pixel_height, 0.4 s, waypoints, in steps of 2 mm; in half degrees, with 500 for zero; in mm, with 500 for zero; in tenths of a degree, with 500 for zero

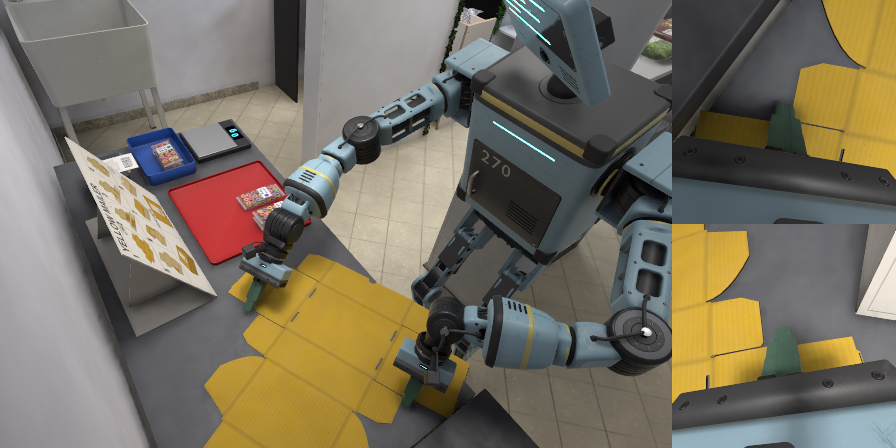R -132 858 539, -35 70 -62, -87 0 49, 0. L 223 858 332, -21 90 -38, -87 0 49, 0. Base. Camera 1734, 6 72 69, 100 -9 0

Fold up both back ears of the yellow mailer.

R250301437501501500501 L403391438500500500500 B500500500
